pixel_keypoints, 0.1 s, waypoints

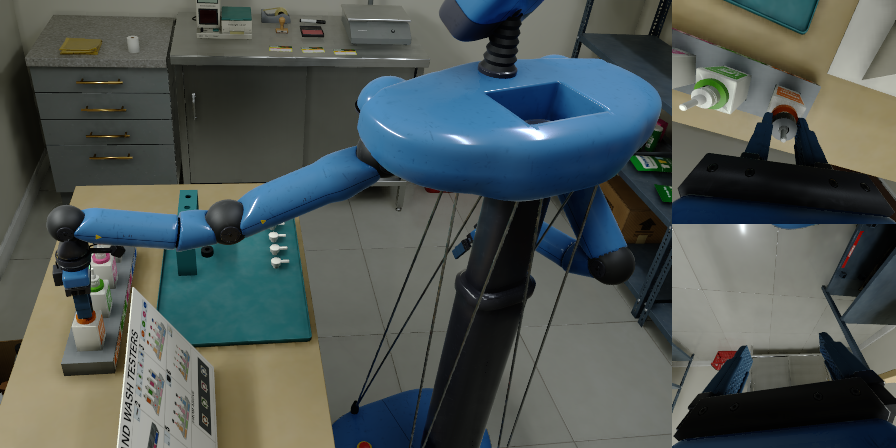R 399 75 1910, -28 41 87, -90 20 -38, 94. L -553 181 1421, -7 81 58, 29 57 -77, 32. Base. Camera 1160, 7 -81 -58

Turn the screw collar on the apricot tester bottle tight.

R653513500 L241558500245625509253617491 B500500500
